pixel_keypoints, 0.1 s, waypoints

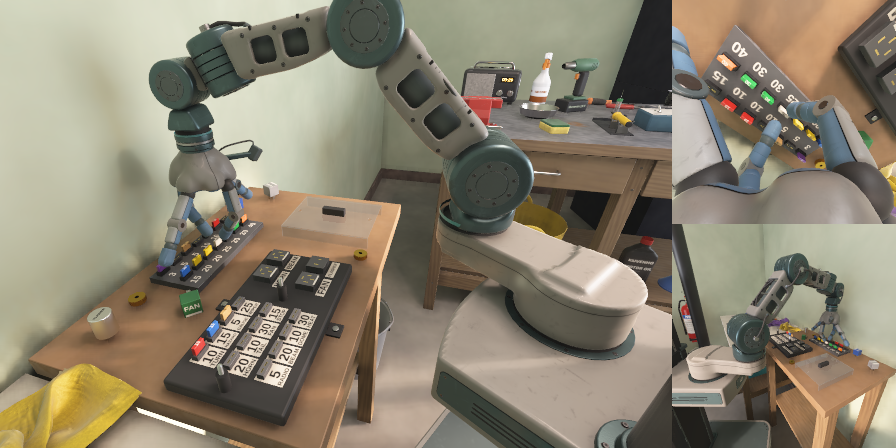R -229 11 660, 2 87 50, -30 48 -83, 160, tips 0 -126 136, 18 0 157, 0 126 136, -18 0 157. Base. Camera 387, -2 -87 -50

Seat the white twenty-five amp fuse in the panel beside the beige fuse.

R368429512t500501500i500500500m500499500r500500499 B501500501
